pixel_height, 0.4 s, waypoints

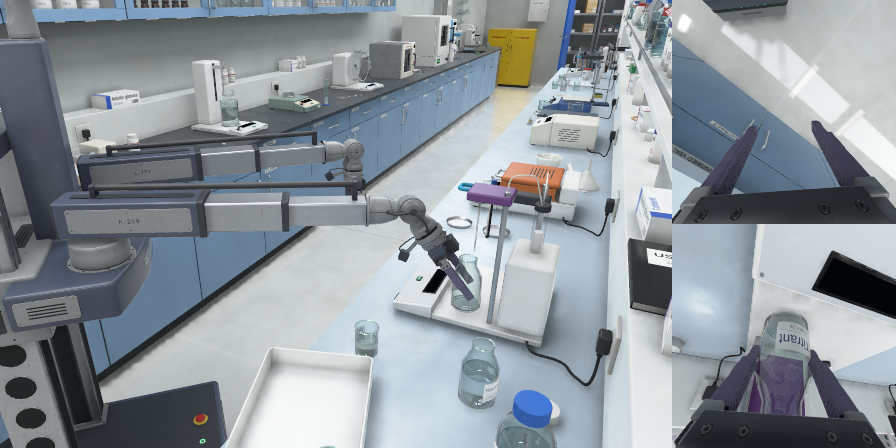R 315 619 1030, 61 78 -14, 23 0 97, 67. L 55 671 1584, 0 100 0, -30 0 95, 80. Camera 705, 0 40 91, 100 0 0

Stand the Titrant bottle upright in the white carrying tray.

R428300111494520483490 L351216034500500500500
